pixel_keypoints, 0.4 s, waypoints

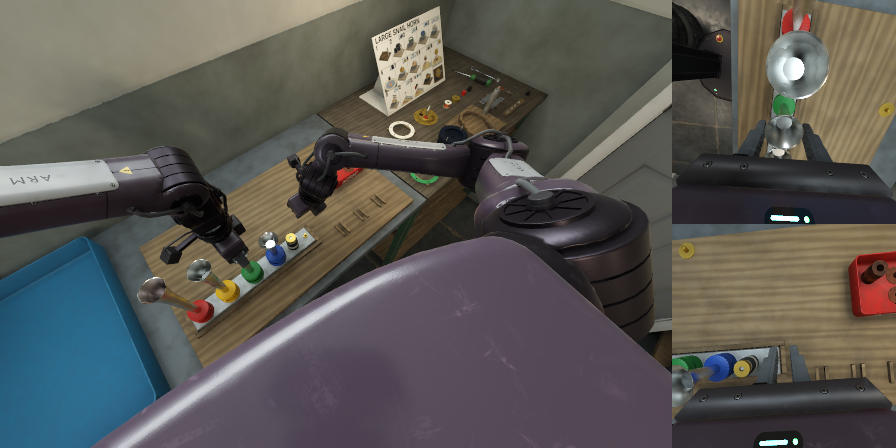R -88 -46 728, -25 22 94, 75 -58 33, 16. L -237 71 603, -1 50 86, -70 -62 36, 50. Camera 751, 0 -50 -87

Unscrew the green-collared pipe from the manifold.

R475454500 L381508500388545478413542524
